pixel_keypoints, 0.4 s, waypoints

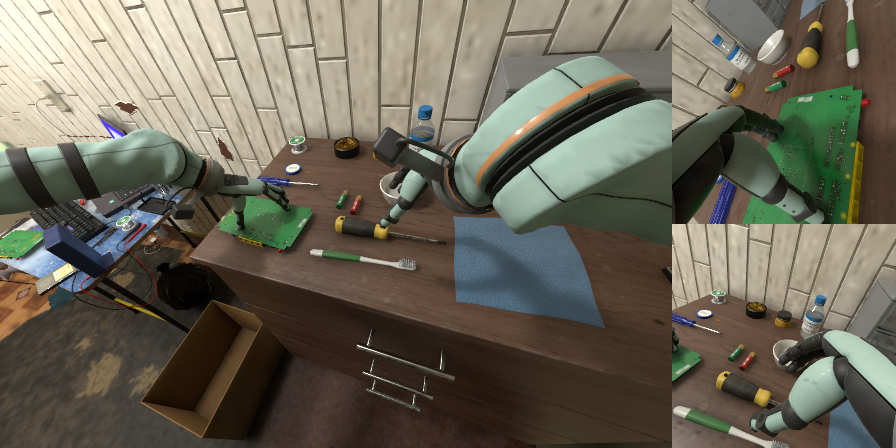R 77 -30 330, -39 47 79, 36 -72 60, 59, tips 13 3 105, 18 76 106, 3 75 105. L -150 -17 512, 15 65 74, -88 43 -19, 81, tips 12 11 103, 18 -89 104, 4 -88 106. Camera 369, -13 -67 -73

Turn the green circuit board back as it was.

R626364506548497500562436508t500499500i500500500m500500500 L392399451396491456444461460t500501500i500501501m501501501
